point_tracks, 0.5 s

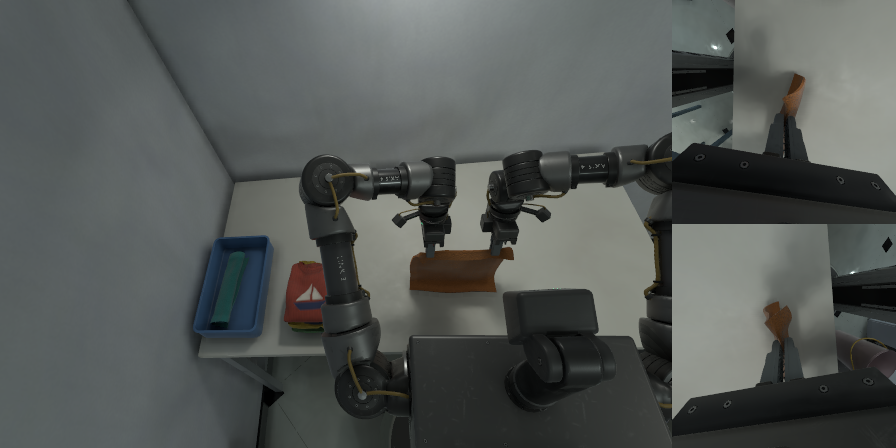R 412 66 954, 13 73 67, -8 68 -73, 4. L 250 73 977, 12 73 67, 8 -68 73, 4. Base. Camera 1074, -14 -55 -83
0: (502.0, 213.7, 0.873)
1: (492.7, 244.9, 0.963)
2: (494.9, 251.7, 0.945)
10: (431.4, 216.9, 0.896)
11: (428.5, 247.0, 0.985)
12: (429.4, 253.7, 0.968)
base: (0.000, 0.000, 0.000)

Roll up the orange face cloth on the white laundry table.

0: (494.9, 207.4, 0.932)
1: (486.4, 236.7, 1.023)
2: (488.2, 242.4, 1.008)
10: (428.3, 210.7, 0.955)
11: (425.7, 239.0, 1.046)
12: (426.4, 244.6, 1.031)
